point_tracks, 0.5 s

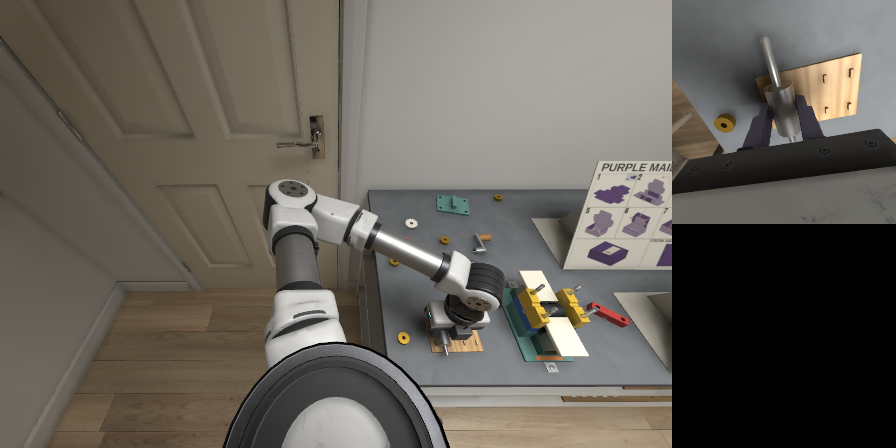R 247 251 631, -1 64 77, 100 -1 2, 31. Base. Head 0 50. Camera 671, 0 -64 -77
0: (458.7, 309.7, 0.540)
1: (429.4, 330.2, 0.631)
2: (451.2, 329.8, 0.632)
base: (0.000, 0.000, 0.000)
head: (0.001, 0.874)

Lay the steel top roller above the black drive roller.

0: (478.8, 294.4, 0.491)
1: (450.9, 318.4, 0.583)
2: (460.3, 319.3, 0.582)
